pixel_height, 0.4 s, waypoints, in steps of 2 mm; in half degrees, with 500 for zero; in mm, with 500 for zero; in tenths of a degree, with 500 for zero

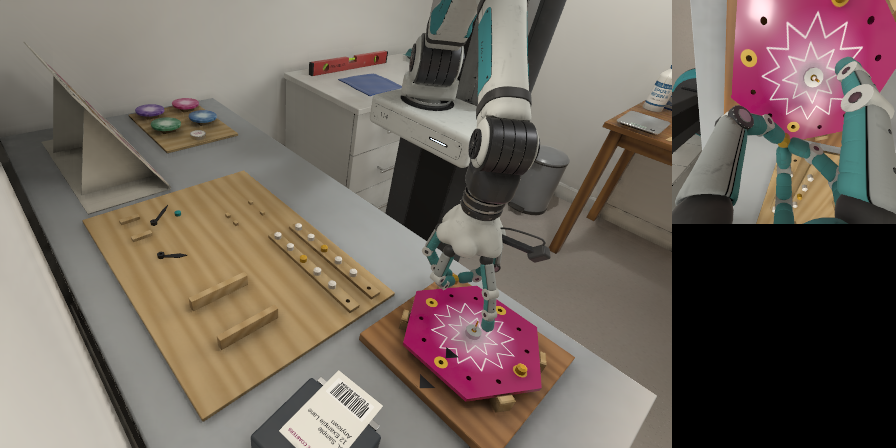R 241 475 490, 0 100 0, -100 0 -3, 10, tips 0 -13 132, 90 -29 145, 8 10 132, -8 10 132, -94 -31 144. Base. Camera 1378, 5 60 80, 100 -8 0

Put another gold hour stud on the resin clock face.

R499278462500466500490t500511491i500500500m493491491r507491492l495498496 B500500500
